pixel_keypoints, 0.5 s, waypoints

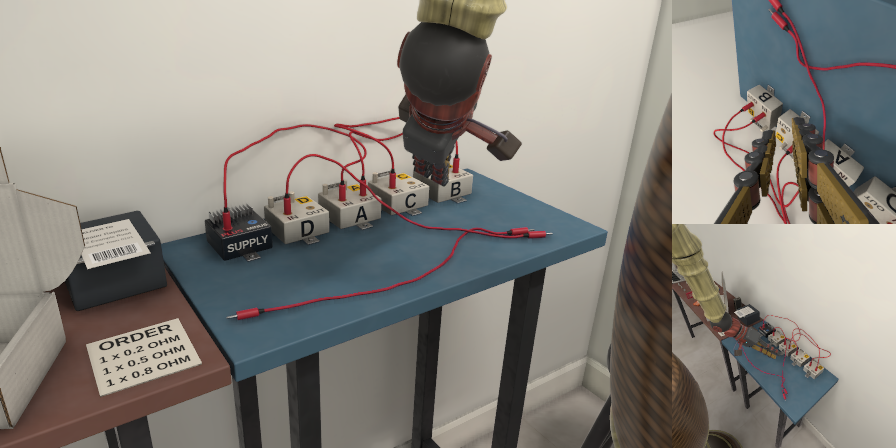R 140 -84 832, 14 25 96, -51 85 -14, 18. Camera 1179, -1 -90 -44

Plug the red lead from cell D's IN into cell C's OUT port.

R639324531654403506628415515
